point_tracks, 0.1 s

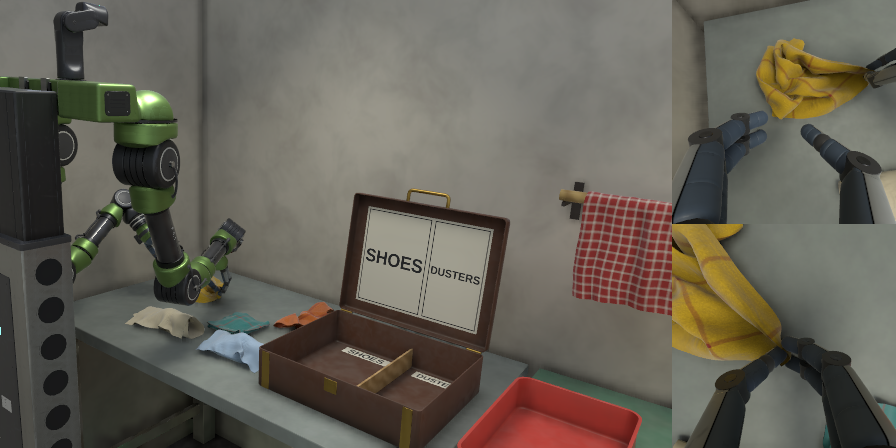R -402 225 2004, 4 89 45, 99 4 -17, 0, tips 0 -6 147, 12 6 148, -12 7 147. L -598 119 2023, 30 75 59, 63 30 -71, 36, tips 0 27 145, 12 -26 147, -12 -26 147. Base. Camera 1532, 5 -97 -23
0: (213.3, 258.4, 1.950)
1: (215.1, 288.4, 2.006)
2: (220.7, 288.7, 2.002)
3: (0.000, -0.006, 0.147)
4: (0.012, 0.006, 0.148)
5: (-0.012, 0.007, 0.147)
10: (145.5, 231.6, 1.952)
11: (166.0, 260.1, 2.003)
12: (159.2, 254.5, 2.043)
13: (0.000, 0.027, 0.145)
14: (0.012, -0.026, 0.147)
15: (-0.012, -0.026, 0.147)
base: (0.000, 0.000, 0.000)

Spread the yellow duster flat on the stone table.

0: (213.4, 258.2, 1.949)
1: (215.3, 288.3, 2.004)
2: (220.8, 288.7, 2.001)
3: (0.000, 0.012, 0.138)
4: (0.012, -0.007, 0.142)
5: (-0.012, -0.005, 0.142)
10: (145.5, 231.6, 1.953)
11: (166.0, 260.1, 2.003)
12: (159.3, 254.5, 2.043)
